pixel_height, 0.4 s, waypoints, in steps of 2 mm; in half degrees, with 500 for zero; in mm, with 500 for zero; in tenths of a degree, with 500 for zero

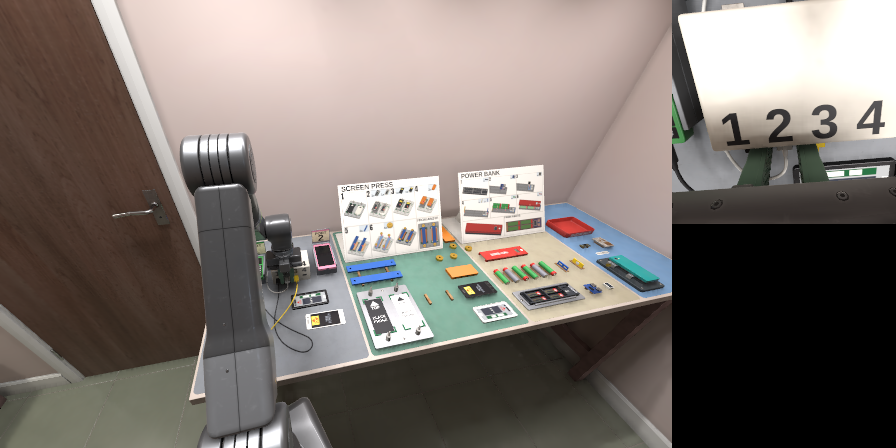R -170 680 631, 0 100 0, 98 0 20, 23. Base. Camera 1516, 0 58 82, 100 0 0

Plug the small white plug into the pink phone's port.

R286277422500500500507 B500500500
